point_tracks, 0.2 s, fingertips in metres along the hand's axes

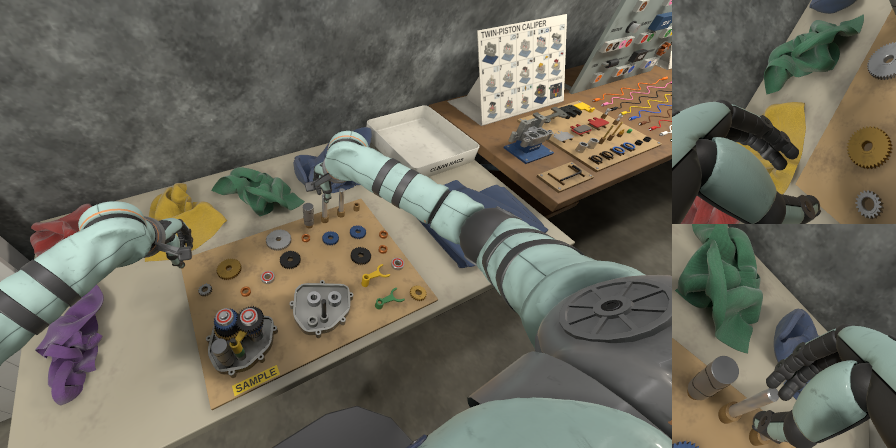R -29 -72 800, -1 67 74, -37 -69 62, 20, tips 13 23 104, 20 56 106, 5 55 105. L -301 58 644, -2 66 75, 9 75 -66, 33, tips 13 -17 104, 20 -62 106, 6 -62 105. Base. Camera 688, 1 -66 -75
0: (322.4, 152.8, 0.711)
1: (326.1, 198.8, 0.787)
2: (320.5, 188.5, 0.812)
3 thumb: (0.013, 0.023, 0.104)
4 index: (0.020, 0.056, 0.106)
5 middle: (0.005, 0.055, 0.105)
10: (158.7, 210.6, 0.554)
11: (179.2, 263.8, 0.627)
12: (184.9, 242.2, 0.661)
13 thumb: (0.013, -0.017, 0.104)
14 index: (0.020, -0.062, 0.106)
15 middle: (0.006, -0.062, 0.105)
base: (0.000, 0.000, 0.000)

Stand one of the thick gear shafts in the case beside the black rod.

0: (322.2, 149.1, 0.731)
1: (325.8, 194.2, 0.809)
2: (320.4, 184.1, 0.833)
10: (158.6, 210.7, 0.554)
11: (179.0, 263.9, 0.627)
12: (184.8, 242.3, 0.661)
13 thumb: (0.013, -0.016, 0.104)
15 middle: (0.005, -0.062, 0.105)
